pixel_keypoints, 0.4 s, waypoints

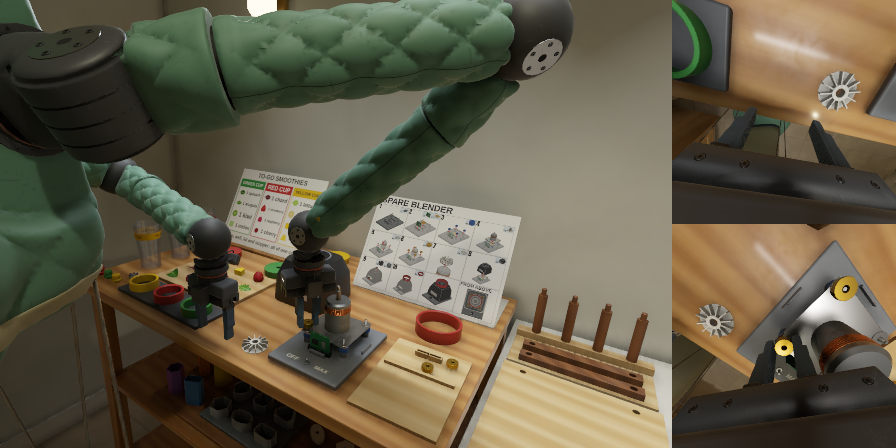R -63 215 870, -4 96 28, 92 -8 38, 24. L -269 230 868, -3 96 28, 84 17 -51, 74. Base. Camera 524, 3 -96 -28

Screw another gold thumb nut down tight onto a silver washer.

R472568500463641510479643490 L376578500
